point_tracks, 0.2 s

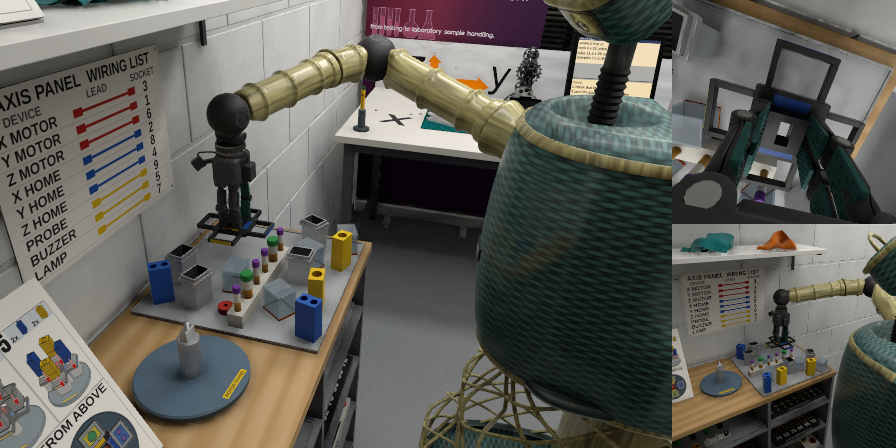R -227 -20 1169, -3 88 48, 24 -46 86, 40. Camera 653, 3 -88 -48
0: (230.7, 164.4, 1.112)
1: (228.5, 220.2, 1.144)
2: (239.3, 208.4, 1.195)

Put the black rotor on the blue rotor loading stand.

0: (227.2, 157.3, 1.078)
1: (226.8, 214.3, 1.113)
2: (234.4, 203.8, 1.158)
